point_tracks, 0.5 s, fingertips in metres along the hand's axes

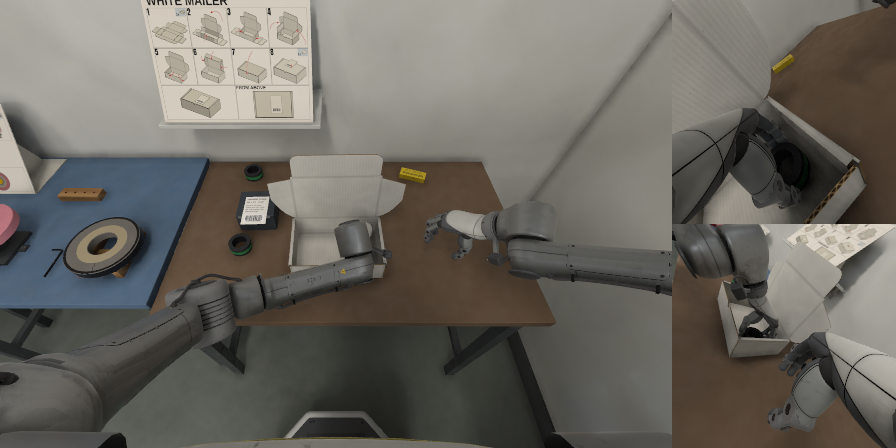R 277 59 767, -6 57 82, -70 -61 37, 59, tips 12 13 134, 24 88 135, 6 89 135, -12 89 131. L 79 81 896, 0 63 78, -23 76 -61, 59, tips 12 -11 134, 25 -84 136, 6 -87 135, -11 -80 132. Base. Head 0 52. Camera 779, 0 -62 -79
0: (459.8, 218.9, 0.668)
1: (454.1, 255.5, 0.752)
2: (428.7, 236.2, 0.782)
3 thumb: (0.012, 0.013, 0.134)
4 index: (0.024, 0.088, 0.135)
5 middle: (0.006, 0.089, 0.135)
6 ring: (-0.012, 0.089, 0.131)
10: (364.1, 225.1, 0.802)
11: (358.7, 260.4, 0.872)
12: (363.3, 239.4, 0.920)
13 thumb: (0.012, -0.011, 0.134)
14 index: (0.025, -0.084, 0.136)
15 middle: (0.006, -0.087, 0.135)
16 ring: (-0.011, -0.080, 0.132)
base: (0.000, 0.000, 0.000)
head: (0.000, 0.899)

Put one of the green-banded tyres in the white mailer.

0: (459.9, 219.0, 0.669)
1: (454.2, 255.6, 0.752)
2: (428.7, 236.2, 0.782)
10: (364.1, 225.0, 0.802)
11: (358.6, 260.7, 0.870)
12: (363.4, 238.8, 0.920)
13 thumb: (0.012, -0.009, 0.134)
14 index: (0.026, -0.087, 0.136)
15 middle: (0.006, -0.089, 0.136)
16 ring: (-0.011, -0.082, 0.132)
head: (-0.001, 0.899)
